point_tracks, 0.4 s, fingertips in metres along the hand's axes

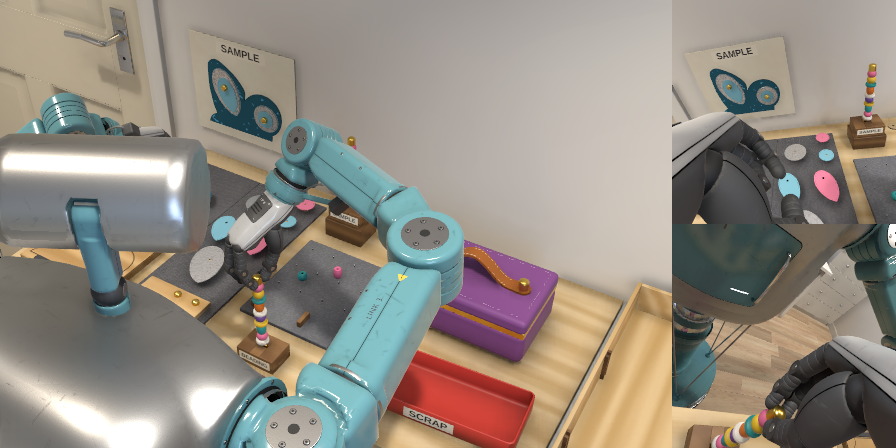R -118 80 1292, 2 79 61, -89 28 -34, 7, tips 14 37 124, 24 59 125, 6 59 125. L -263 -70 1412, 50 74 45, -19 60 -78, 10, tips 18 -29 106, 18 -65 108, 6 -44 74. Base. Camera 1026, 0 -79 -61
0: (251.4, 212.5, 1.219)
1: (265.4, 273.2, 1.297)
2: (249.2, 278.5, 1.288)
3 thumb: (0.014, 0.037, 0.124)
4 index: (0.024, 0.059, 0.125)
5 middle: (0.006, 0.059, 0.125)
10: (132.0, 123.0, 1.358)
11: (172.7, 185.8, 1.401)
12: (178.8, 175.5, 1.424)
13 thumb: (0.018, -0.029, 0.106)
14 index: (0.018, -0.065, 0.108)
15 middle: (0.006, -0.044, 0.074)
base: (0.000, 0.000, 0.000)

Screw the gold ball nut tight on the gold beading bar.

0: (252.4, 213.3, 1.218)
1: (263.7, 278.1, 1.288)
2: (251.7, 275.0, 1.294)
3 thumb: (0.016, 0.044, 0.122)
4 index: (0.023, 0.055, 0.124)
5 middle: (0.006, 0.054, 0.123)
10: (131.9, 123.1, 1.358)
11: (172.6, 185.8, 1.401)
12: (178.6, 175.6, 1.424)
13 thumb: (0.018, -0.029, 0.107)
14 index: (0.018, -0.065, 0.107)
